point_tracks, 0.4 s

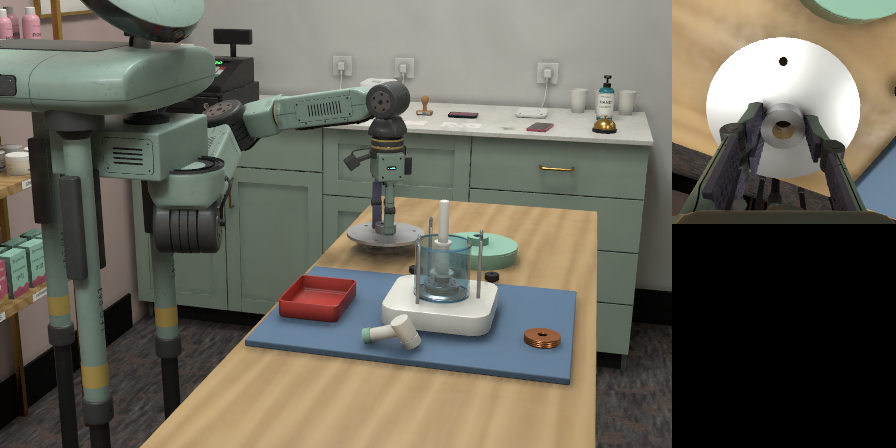R 100 -3 1812, 0 96 28, 16 27 -95, 40. Base. Camera 564, 0 -96 -28
0: (386.0, 162.8, 1.779)
1: (381.8, 217.6, 1.840)
2: (388.2, 225.6, 1.784)
base: (0.000, 0.000, 0.000)

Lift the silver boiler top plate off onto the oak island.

0: (384.4, 178.8, 1.799)
1: (380.7, 233.3, 1.855)
2: (386.2, 240.1, 1.809)
